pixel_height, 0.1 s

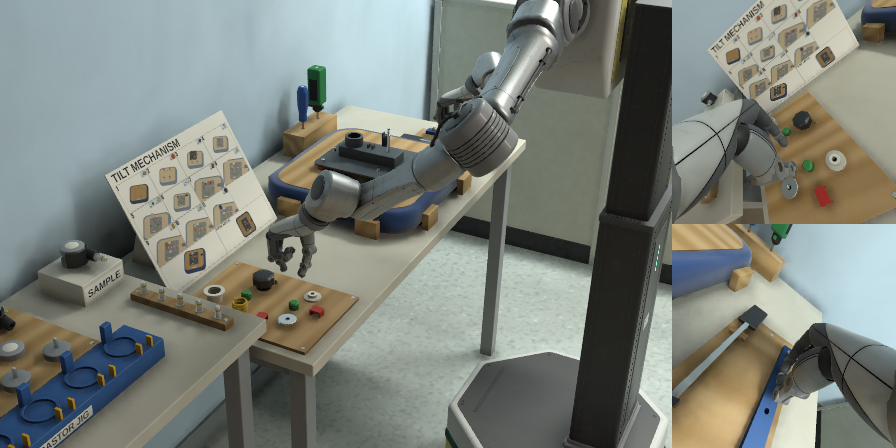R 329 1098 2603, -1 100 0, -88 -1 48, 0, tips 18 41 122, 19 61 123, 7 47 79, -11 43 70. L -95 1015 1686, 0 100 0, 88 0 -48, 15, tips 15 -29 134, 16 -72 135, 7 -47 80, -11 -43 71. Base. Camera 1116, 0 48 88, 100 0 0

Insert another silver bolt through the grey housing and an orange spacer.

R449129019500500500501t501505498i501496499m500500497r500500498 L291267100500500500501t500500500i500500500m499500500r500500500 B500500500
